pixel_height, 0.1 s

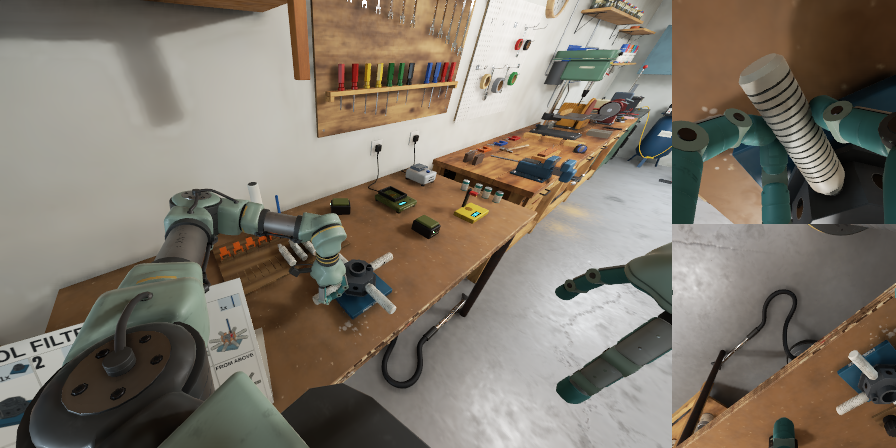R 300 253 109, 0 100 0, -79 0 62, 142, tips 0 -82 147, 71 41 147, -71 41 147. L -22 561 410, 0 100 0, -61 0 79, 16, tips 0 26 146, 7 -10 140, -4 -10 139. Base. Head 38 36. Camera 627, 0 59 81, 100 0 0

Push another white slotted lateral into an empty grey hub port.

R619354374 L330292066500500500499t500463478i483523483m521523476 B500500500
